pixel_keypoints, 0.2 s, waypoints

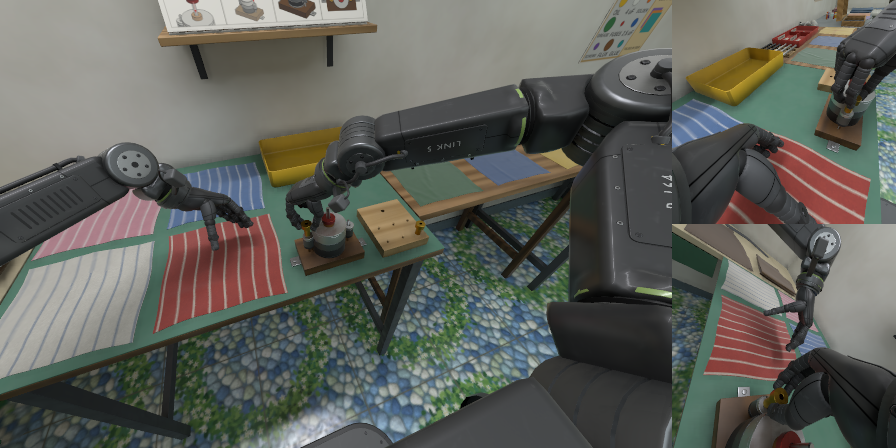R -59 0 504, 0 71 71, -94 -24 23, 15, tips 13 25 104, 20 52 105, 5 53 105, -8 34 53, -18 33 48. L -213 19 521, 39 87 30, -35 44 -83, 81, tips 13 10 103, 18 -89 104, 3 -90 105, -11 -90 102, -24 -88 86. Base. Head -20 45. Camera 467, 0 -71 -71

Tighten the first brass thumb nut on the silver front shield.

R463423501474502503465497499t502520493i498491497m500492497r500500498l501501498 L365432501 B500500500 E500500
